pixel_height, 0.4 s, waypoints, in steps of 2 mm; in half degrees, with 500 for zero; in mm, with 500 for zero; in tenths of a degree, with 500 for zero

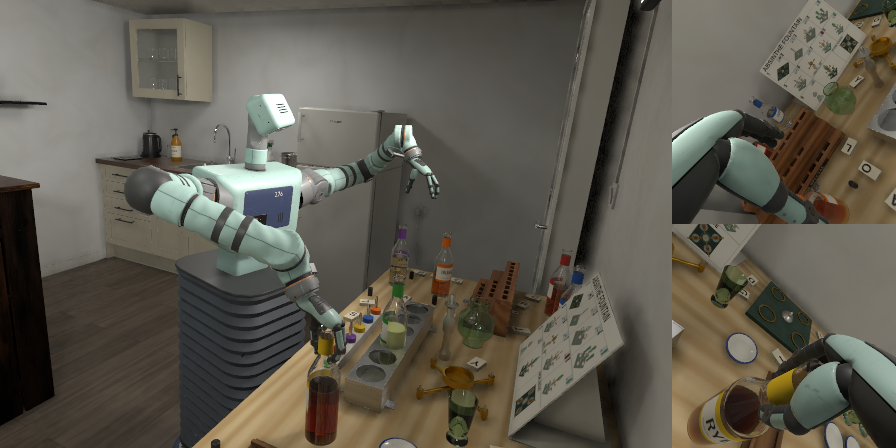R 10 443 736, 0 100 0, 81 0 -59, 23, tips 13 21 104, 18 56 105, 3 56 105. L 297 250 1433, 0 100 0, -76 0 65, 81, tips 13 10 103, 18 -89 104, 3 -89 105. Base. Camera 1448, 2 25 97, 100 -6 0

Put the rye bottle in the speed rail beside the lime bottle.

R325347508500500500485t502518495i499487496m500495498 L419192599 B500500500
